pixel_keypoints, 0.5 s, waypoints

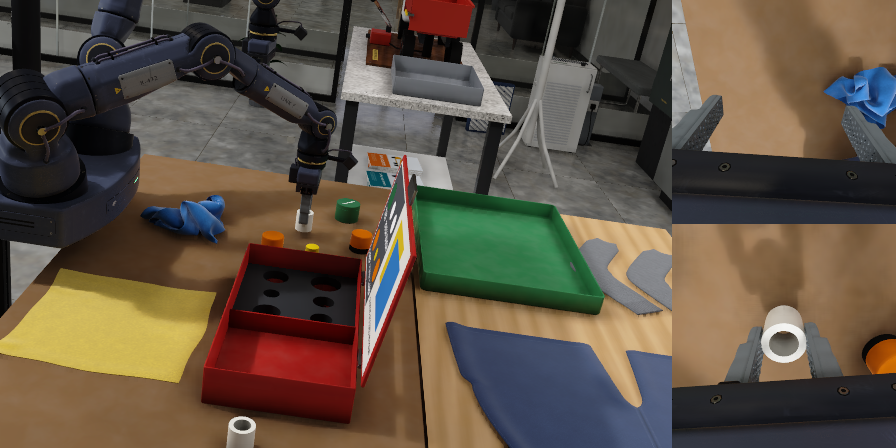R -71 -21 1808, -13 91 39, -8 38 -92, 36. L -183 -319 1888, -12 92 38, -10 37 -92, 110. Base. Camera 1573, 13 -91 -39

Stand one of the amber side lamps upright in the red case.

R482382465476453464474465469 L453274488444357495458346477 B501500500
